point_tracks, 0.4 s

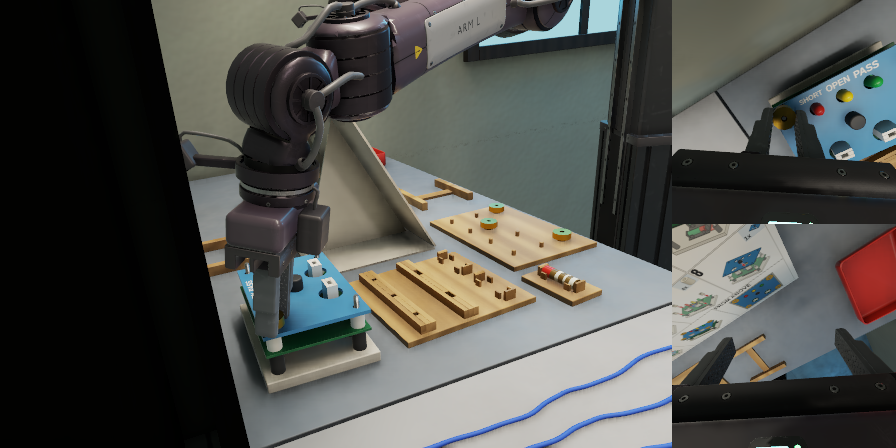R 25 -275 1022, 9 93 36, 10 -37 92, 110. L -60 86 474, -8 91 40, 23 -37 90, 23. Base. Camera 322, -9 -93 -36
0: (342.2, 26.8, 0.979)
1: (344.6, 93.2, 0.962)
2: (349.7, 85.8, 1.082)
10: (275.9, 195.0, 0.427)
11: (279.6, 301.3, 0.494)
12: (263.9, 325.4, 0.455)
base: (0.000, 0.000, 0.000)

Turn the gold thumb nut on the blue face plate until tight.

0: (342.0, 26.9, 0.979)
1: (344.4, 93.3, 0.962)
2: (349.5, 85.9, 1.082)
10: (267.9, 198.8, 0.418)
11: (294.5, 299.9, 0.493)
12: (247.3, 326.6, 0.455)
base: (0.000, 0.000, -0.001)
